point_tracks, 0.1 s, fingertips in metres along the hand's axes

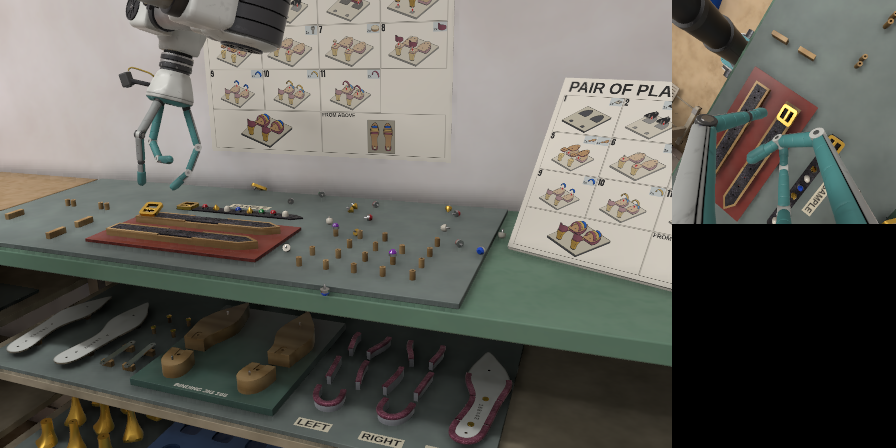R -340 -83 1184, -21 97 9, 30 -2 95, 64, tips 0 -36 200, -38 -22 149, -31 18 200. Base. Camera 361, -3 -95 -30
0: (165.4, 115.5, 1.173)
1: (139.9, 177.9, 1.144)
2: (165.8, 179.8, 1.224)
3 thumb: (0.000, -0.036, 0.200)
4 index: (-0.038, -0.022, 0.149)
5 middle: (-0.031, 0.018, 0.200)
base: (0.000, 0.000, 0.000)

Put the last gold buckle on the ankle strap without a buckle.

0: (173.5, 111.0, 1.183)
1: (156.2, 175.6, 1.159)
2: (170.7, 172.5, 1.243)
4 index: (-0.039, -0.023, 0.140)
5 middle: (-0.031, 0.017, 0.201)
